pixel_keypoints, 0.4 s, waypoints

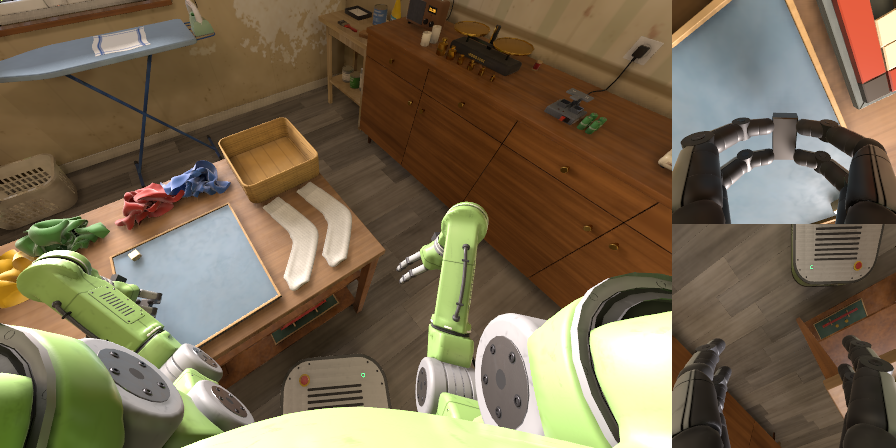R 260 138 717, 0 55 84, -100 6 -4, 126, tips 18 -74 147, 18 74 147, -18 74 147, -18 -74 147. L -516 231 676, 0 54 84, -100 4 -3, 20, tips 18 19 130, 18 -18 130, -18 -18 130, -18 18 130. Base. Camera 746, 0 -55 -84

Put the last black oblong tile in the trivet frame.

R604542500614568500564573500 L226684393264697405276691412t500497498i500506497m500508496r500491495 B500500500
